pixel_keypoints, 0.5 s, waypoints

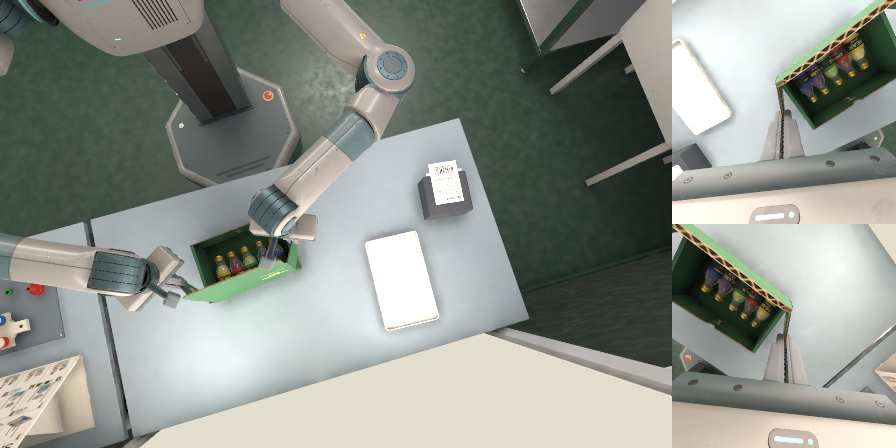R -366 137 929, 2 21 98, -64 75 -15, 2. L -101 33 946, 3 21 98, -99 -11 5, 2. Base. Camera 1132, 0 -15 -99

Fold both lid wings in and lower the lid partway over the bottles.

R331546527357564517352567520 L429488522439516513444512515 B500500500
